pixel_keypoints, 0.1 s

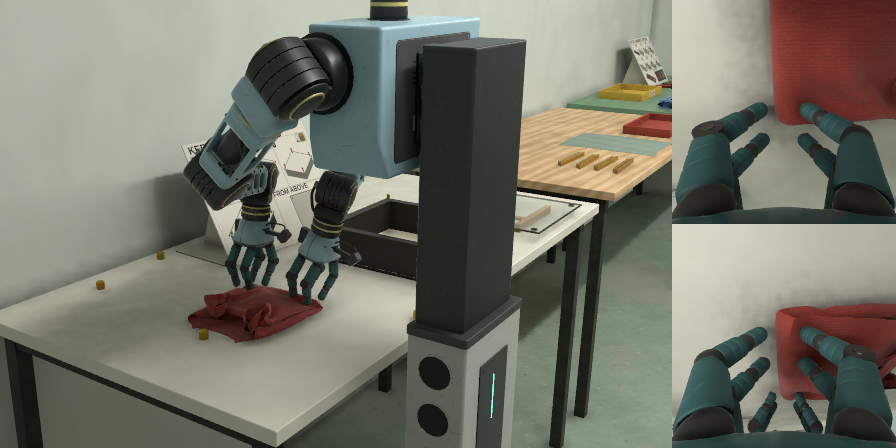R -55 139 1641, -26 91 34, -57 14 -81, 31, tips 18 -24 131, 19 24 131, -19 23 131, -19 -23 131. L -178 118 1722, -9 97 23, -57 14 -81, 31, tips 19 23 131, 19 -24 131, -19 -24 131, -19 23 131. Base. Camera 1446, 0 -96 -30

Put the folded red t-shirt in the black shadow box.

R487521500479597501463607498t500500500i500500500m500500500r500500500 L419500500406587498424579501t500501499i500500500m500500500r500500500 B500500500
